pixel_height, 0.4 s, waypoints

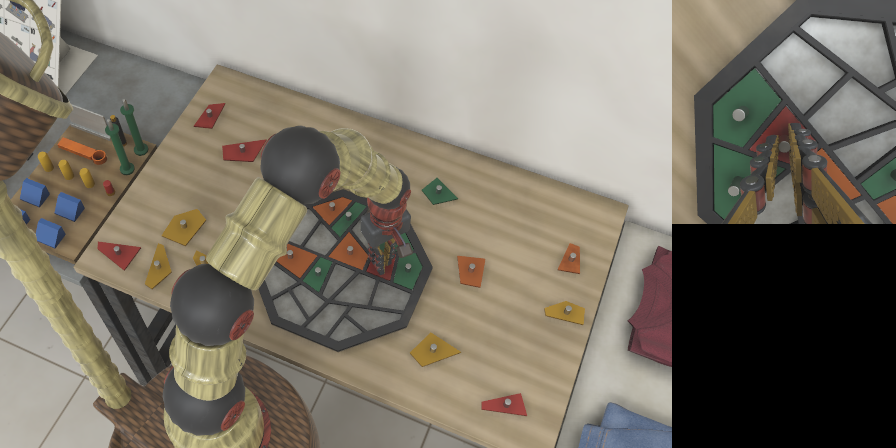R 91 1516 852, 0 100 0, -88 0 -47, 11. Base. Camera 1550, -1 85 53, 100 1 0

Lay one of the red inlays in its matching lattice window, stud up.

R381260031500500500514
